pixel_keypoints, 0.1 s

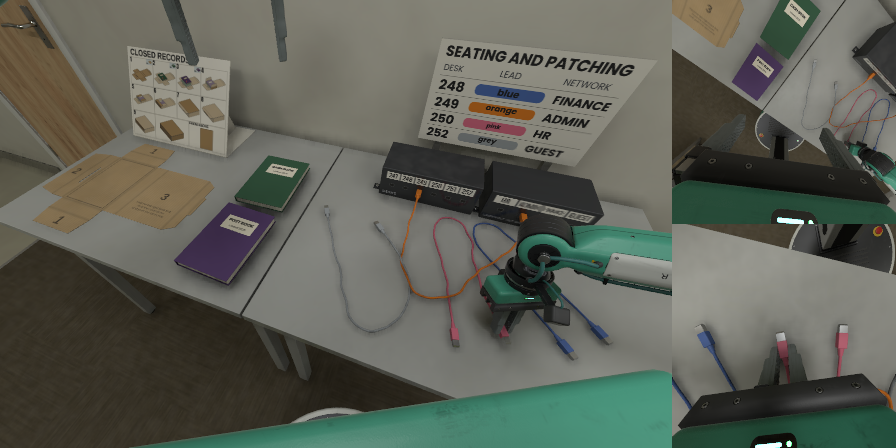R 330 203 556, 1 84 55, -100 4 -5, 13. L -135 -234 381, 0 66 75, 99 -9 8, 110. Base. Camera 582, 0 -66 -75

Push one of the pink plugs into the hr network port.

R689557489675624495666627491 L370098498449239498352245499
